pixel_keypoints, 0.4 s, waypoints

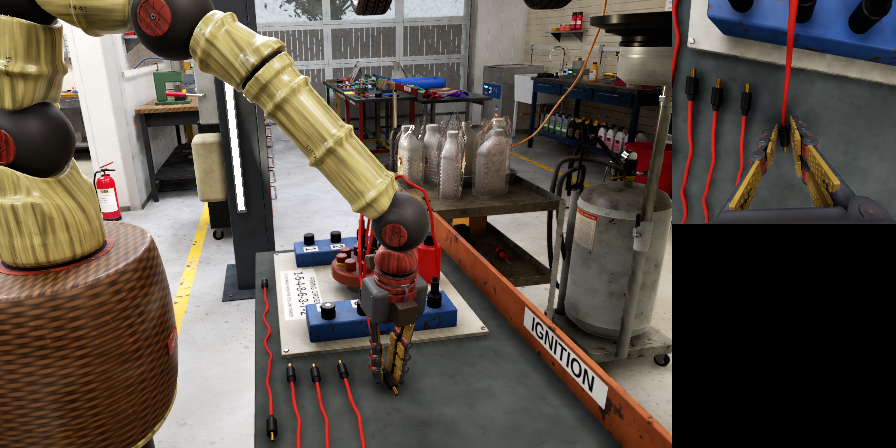R 85 242 850, -2 88 47, 93 -15 33, 21. Base. Camera 548, -4 -94 -34

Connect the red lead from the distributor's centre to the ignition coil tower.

R555629500544716504554712496 B500500500
